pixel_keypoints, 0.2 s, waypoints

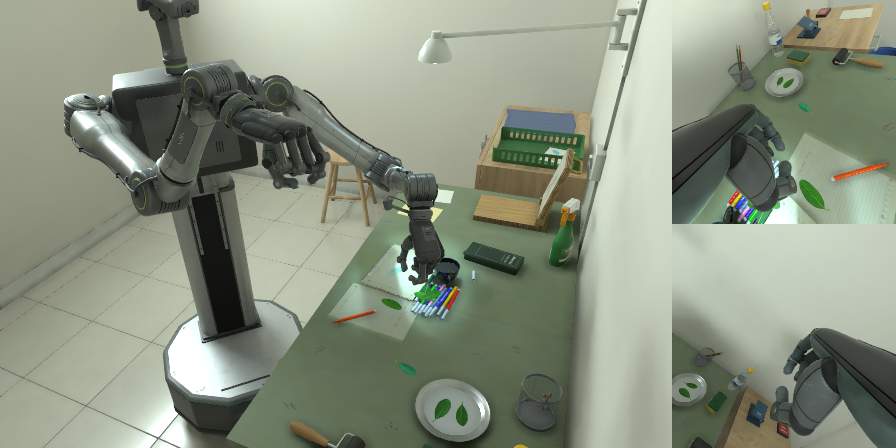R -56 -63 867, 30 93 19, 82 -15 -55, 11, tips 21 35 128, 21 76 130, 7 51 88, -12 48 79, -25 47 71. L 195 143 1353, -28 77 58, -44 -64 63, 8, tips 20 -37 128, 21 -74 130, 8 -52 87, -11 -47 78, -26 -46 71. Camera 1738, -5 -85 -53

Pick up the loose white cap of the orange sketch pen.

R445346500t500500500i500500500m500500500r500500500l500500500 L601516531582561527591573525t500500500i499501500m499500501r500500500l501499500
